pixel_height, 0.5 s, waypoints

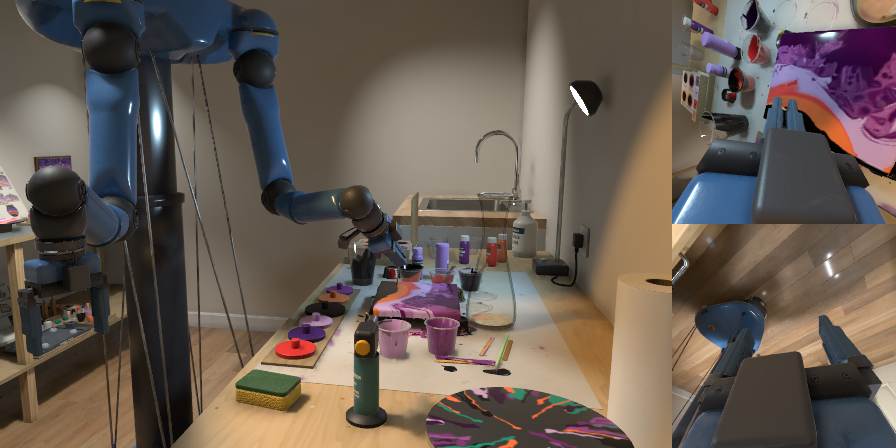R -413 294 791, 0 100 0, -58 0 -81, 94. L 157 292 1307, 50 70 51, -7 62 -78, 9. Base. Camera 426, 0 15 99, 100 1 0

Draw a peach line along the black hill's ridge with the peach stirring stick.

R069334132500501500500 L399258133501500500491 B500500500
